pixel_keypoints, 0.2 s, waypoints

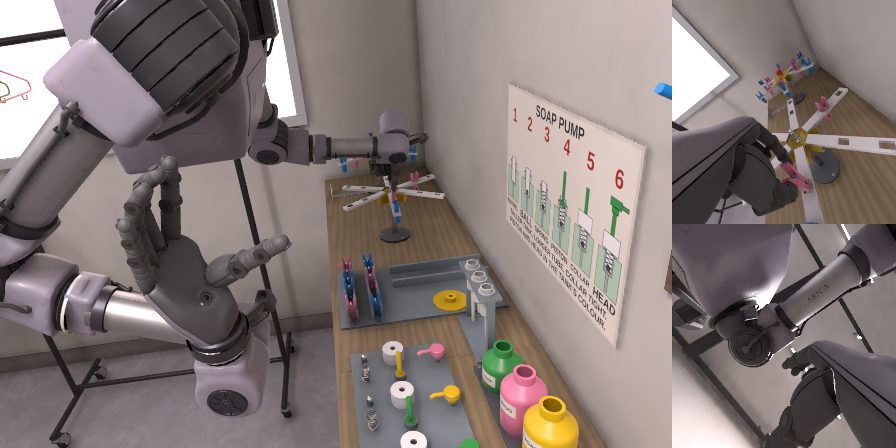R -101 -12 424, 51 -63 -59, -84 -52 -16, 96, tips 15 -12 123, 26 105 124, 5 106 125, -16 106 122, -40 102 103. L 160 -114 1387, 13 89 44, 27 40 -88, 9, tips 14 -29 124, 22 -62 126, 5 -44 63, -12 -43 56, -28 -40 51. Base. Camera 747, -14 -89 -44

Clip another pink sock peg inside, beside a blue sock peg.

R343590500t500500500i500500500m500500500r500500500 L550383502556444505553441499t502488497i499512496m500500500r500500500l500500500 B500500500
